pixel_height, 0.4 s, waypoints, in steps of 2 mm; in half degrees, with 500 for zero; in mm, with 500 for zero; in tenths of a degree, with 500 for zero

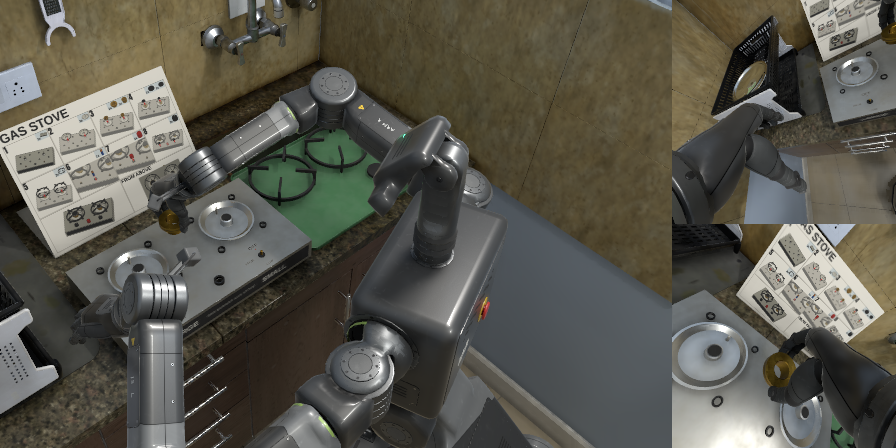R -284 1060 1001, 0 100 0, -75 0 66, 52, tips 15 12 124, 24 79 125, 6 79 125, -10 42 56, -22 42 51. L -282 929 605, 0 100 0, 89 0 -45, 96, tips 15 12 123, 21 -106 124, 4 -106 125, -13 -107 122, -28 -104 102. Base. Camera 2039, 4 72 69, 100 -6 0

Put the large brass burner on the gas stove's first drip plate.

R140242489500501500486t501518498i499491499m500491498r501500500l500500500 L122341555500500500500 B500501500
